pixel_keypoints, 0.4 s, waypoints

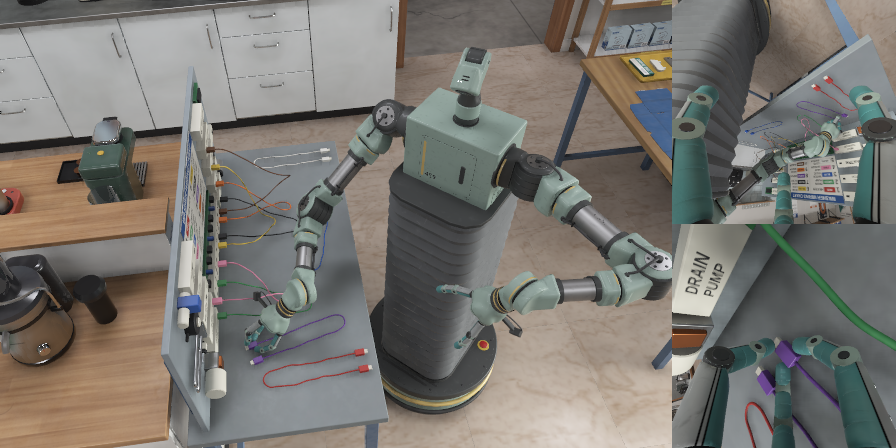R -247 357 1672, -63 69 36, 68 26 69, 24, tips 0 -20 147, 18 9 147, -18 9 147. L 321 226 1404, -38 32 87, -21 88 -42, 142, tips 0 82 147, 71 -41 147, -71 -41 147. Base. Camera 1491, -4 -67 -74

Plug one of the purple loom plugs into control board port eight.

R441638501415674507420676496t500522489i473486483m527486483 L654617500 B500500500
